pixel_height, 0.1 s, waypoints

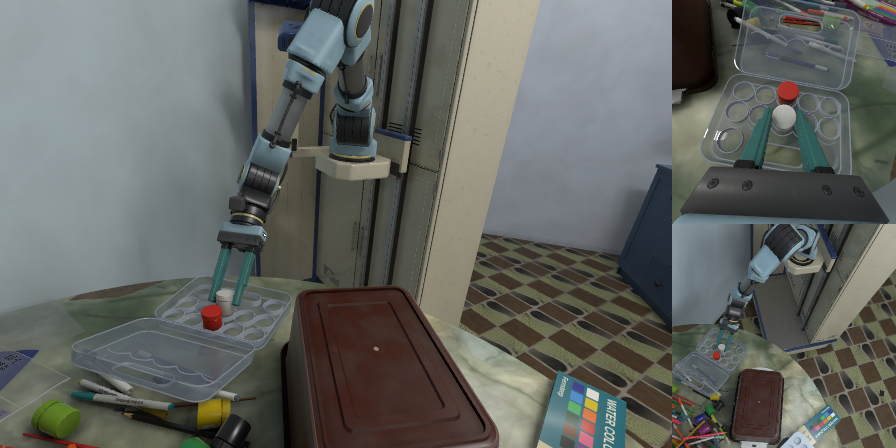R -175 377 525, -11 70 -70, -99 0 16, 33. Camera 415, 3 39 92, 100 -6 0

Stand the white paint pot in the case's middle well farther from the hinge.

R225297036510500498492
